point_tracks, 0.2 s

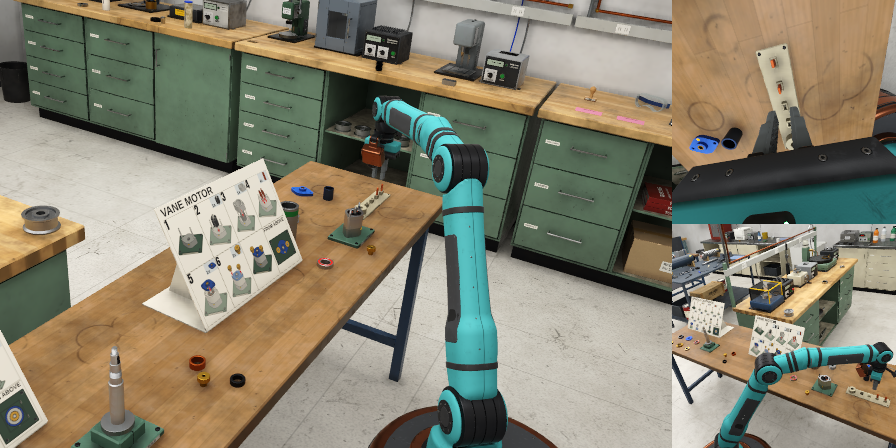R 141 -164 2232, -11 89 44, 90 28 -34, 18. Camera 924, 11 -89 -44
0: (382.4, 139.3, 2.179)
1: (372.2, 172.2, 2.238)
2: (382.7, 175.1, 2.225)

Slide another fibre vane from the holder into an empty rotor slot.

0: (382.7, 143.1, 2.200)
1: (372.6, 175.5, 2.260)
2: (383.0, 178.4, 2.247)
